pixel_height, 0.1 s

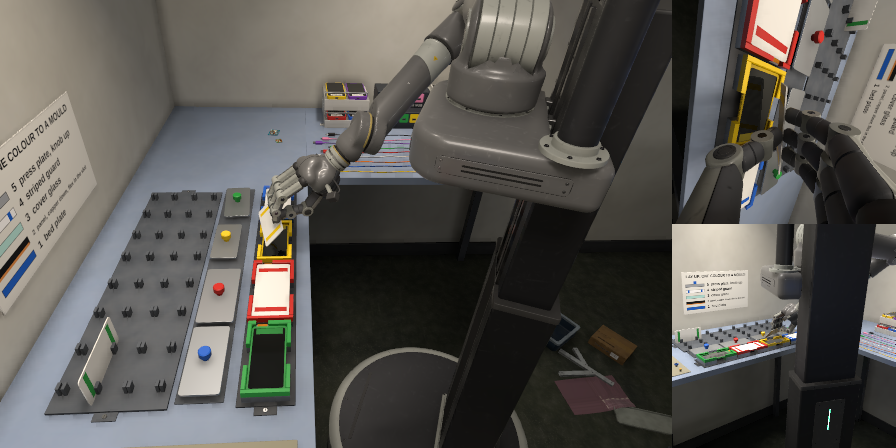R -112 612 879, -71 68 -16, -64 -73 -26, 0, tips 0 -13 176, 30 8 178, 0 7 179, -30 6 178. Base. Camera 712, 2 59 80, 100 -4 0

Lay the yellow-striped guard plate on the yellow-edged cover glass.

R280212096495512505500t500510496i500497499m500494498r500496498 B500500500
